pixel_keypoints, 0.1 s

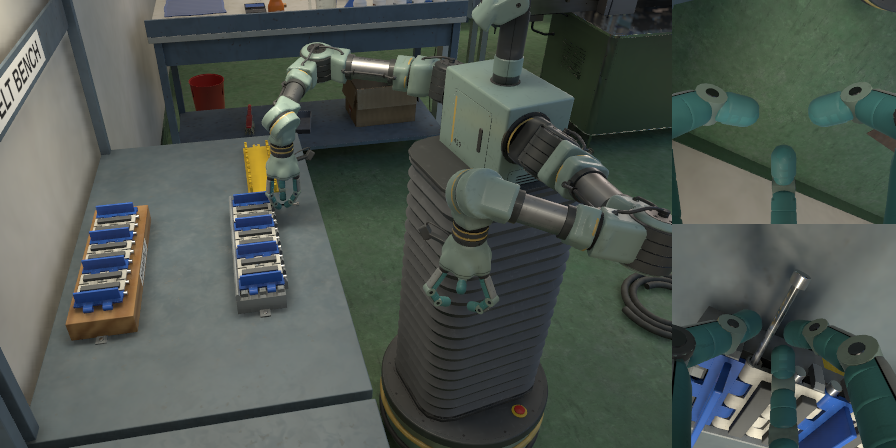R -142 -61 1608, -2 82 57, 16 57 -81, 18, tips 0 -26 147, 8 4 147, -14 7 150. L 227 144 1088, 1 82 58, 26 -56 79, 36, tips 0 26 132, 23 -13 132, -22 -13 132. Base. Camera 942, -1 -81 -58

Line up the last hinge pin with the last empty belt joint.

R466399505459450505461464501t500500500i500500500m501500499 L629538500623601498620628502t500501500i500500500m500500500 B500500500
